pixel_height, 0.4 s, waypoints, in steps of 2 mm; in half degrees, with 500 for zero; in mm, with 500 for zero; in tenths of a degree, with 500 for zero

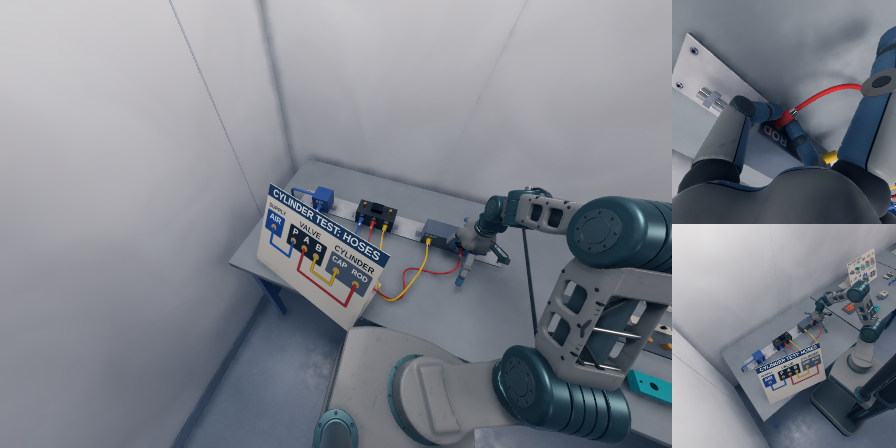R 444 696 399, 5 99 11, -93 0 37, 13, tips 0 -16 156, 126 0 136, 0 16 156, -128 0 134. Base. Camera 1544, 0 80 60, 100 0 0

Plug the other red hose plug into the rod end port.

R461246444501509501499t500499500i500500500m500500501r501500501 B500500500
